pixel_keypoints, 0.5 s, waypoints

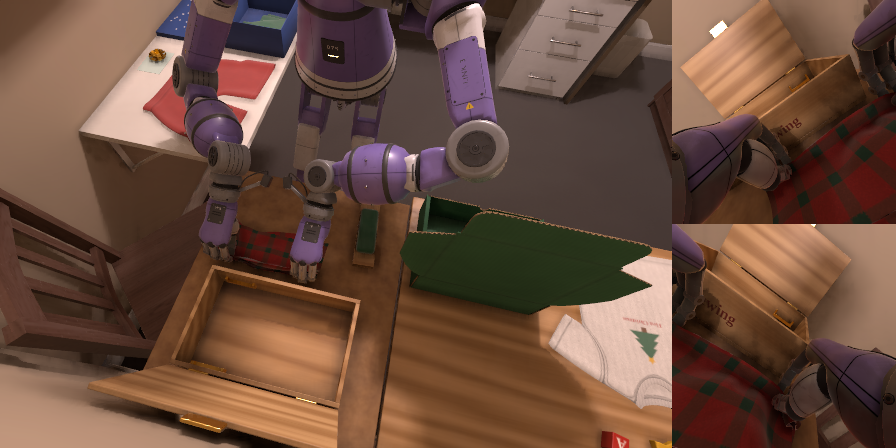R -249 69 777, -9 65 75, -22 72 -65, 0, tips 18 40 123, 21 56 125, 3 48 126, -12 47 122. L -77 103 767, -9 66 75, 22 -72 66, 0, tips 16 -49 121, 21 -62 125, 4 -61 124, -12 -58 122. Base. Camera 1527, 3 -48 -88

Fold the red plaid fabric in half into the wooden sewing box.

R384492500t499511496i500494498m501494497 L466516500t500493497i500507498m500501500r500500500 B499500500
